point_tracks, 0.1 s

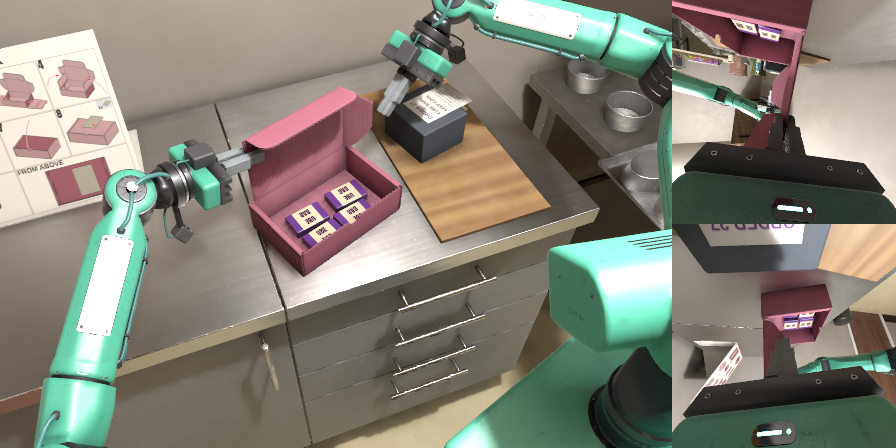R 88 -205 997, -52 80 29, 67 59 -45, 0. L -131 -112 903, 77 -38 51, -62 -60 50, 5. Base. Camera 786, -4 -64 -76
0: (423.2, 46.3, 0.962)
1: (380.9, 104.3, 1.001)
2: (389.0, 109.9, 0.992)
10: (185.0, 178.4, 0.842)
11: (248.8, 148.9, 0.909)
12: (257.4, 157.3, 0.897)
base: (0.000, 0.000, 0.000)

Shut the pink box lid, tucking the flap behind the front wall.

0: (421.1, 44.1, 0.966)
1: (379.0, 101.9, 1.004)
2: (387.0, 107.5, 0.995)
10: (185.0, 178.4, 0.842)
11: (249.7, 149.5, 0.907)
12: (256.5, 156.2, 0.897)
